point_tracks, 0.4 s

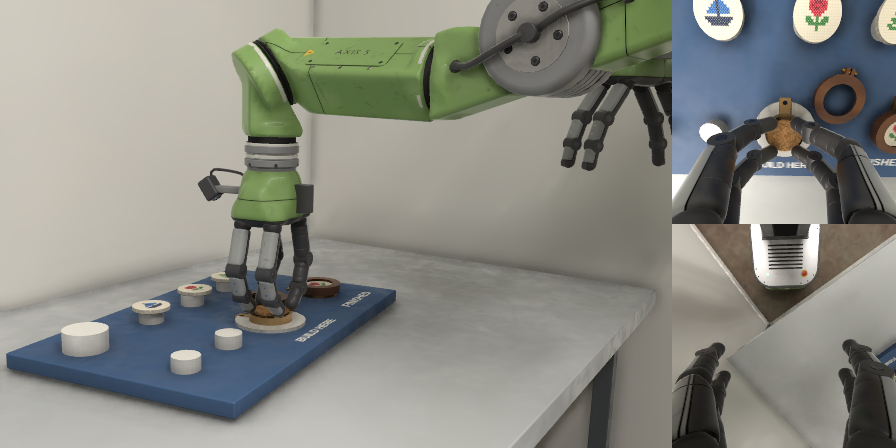R 361 -82 908, -3 99 17, -92 4 -39, 126, tips 18 -74 147, 18 74 147, -18 74 147, -18 -74 147. L -74 86 829, -3 99 17, 40 -15 90, 13, tips 19 14 146, 18 -15 147, -18 -15 146, -18 17 147. Base. Camera 272, 3 -99 -17
0: (634.2, 57.8, 0.888)
1: (668.8, 156.2, 0.936)
2: (578.7, 157.1, 0.880)
3: (0.018, -0.074, 0.147)
4: (0.018, 0.074, 0.147)
5: (-0.018, 0.074, 0.147)
6: (-0.018, -0.074, 0.147)
10: (270.5, 193.6, 0.808)
11: (276.4, 295.1, 0.844)
12: (262.2, 302.2, 0.814)
13: (0.019, 0.014, 0.146)
14: (0.018, -0.015, 0.147)
15: (-0.018, -0.015, 0.146)
16: (-0.018, 0.017, 0.147)
base: (0.000, 0.000, 0.000)

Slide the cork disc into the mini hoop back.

0: (634.0, 57.9, 0.888)
1: (668.6, 156.3, 0.937)
2: (578.4, 157.1, 0.880)
10: (270.7, 189.9, 0.808)
11: (281.0, 289.5, 0.853)
12: (257.5, 300.9, 0.803)
13: (0.018, 0.027, 0.147)
14: (0.018, -0.027, 0.147)
15: (-0.018, -0.027, 0.147)
16: (-0.018, 0.027, 0.147)
